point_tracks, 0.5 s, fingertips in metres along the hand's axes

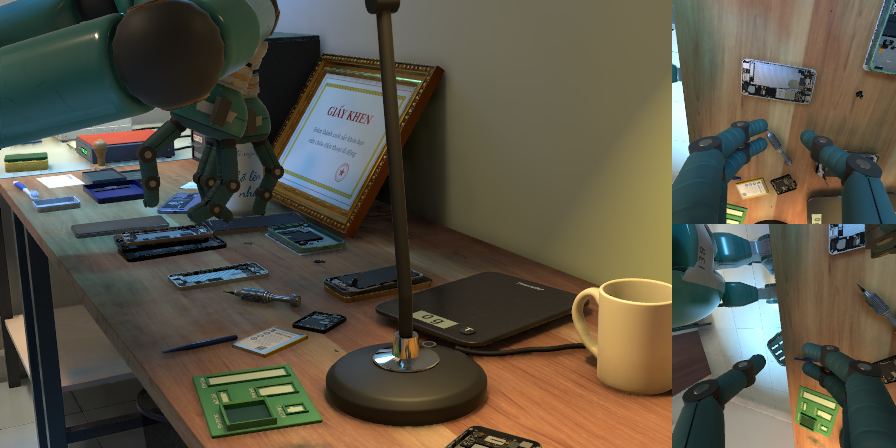R -186 -25 1081, -36 93 7, 85 29 44, 39, tips 0 -29 145, 12 28 146, -12 28 146. L -127 -24 1239, 1 97 24, 85 -14 50, 35, tips 0 27 146, 12 -26 147, -12 -26 147. Base. Camera 391, -2 -97 -25
0: (211.4, 104.8, 1.072)
1: (151.6, 193.7, 1.068)
2: (198.7, 209.2, 1.094)
3 thumb: (0.000, -0.029, 0.145)
4 index: (0.012, 0.028, 0.146)
5 middle: (-0.012, 0.028, 0.146)
10: (236.3, 115.7, 1.210)
11: (258.4, 202.6, 1.253)
12: (221.0, 208.0, 1.225)
13 thumb: (0.000, 0.027, 0.146)
14 index: (0.012, -0.026, 0.147)
15 middle: (-0.012, -0.026, 0.147)
base: (0.000, 0.000, 0.000)

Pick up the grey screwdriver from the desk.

0: (219.3, 106.9, 1.046)
1: (149.5, 187.3, 1.065)
2: (196.8, 210.6, 1.074)
4 index: (0.012, 0.028, 0.147)
5 middle: (-0.012, 0.028, 0.147)
10: (261.9, 136.7, 1.165)
11: (279.7, 224.6, 1.216)
12: (250.4, 233.7, 1.174)
